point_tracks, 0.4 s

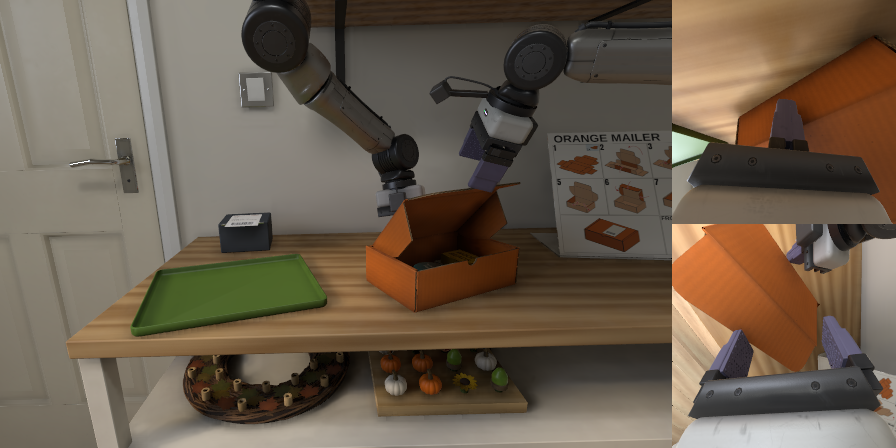R 231 -95 607, -20 74 64, 11 -64 76, 87. L 147 28 771, 14 99 1, 93 -13 -35, 0. Base. Camera 288, -3 -97 -25
0: (513.9, 94.3, 0.530)
1: (482.6, 182.9, 0.566)
2: (470.7, 149.0, 0.648)
10: (397.7, 179.4, 0.769)
11: (410.4, 236.1, 0.767)
12: (400.8, 237.2, 0.774)
base: (0.000, 0.000, 0.000)

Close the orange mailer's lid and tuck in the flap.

0: (516.9, 116.5, 0.530)
1: (478.2, 200.1, 0.579)
2: (470.2, 159.8, 0.652)
10: (398.0, 179.5, 0.768)
11: (410.9, 236.3, 0.766)
12: (401.2, 237.4, 0.773)
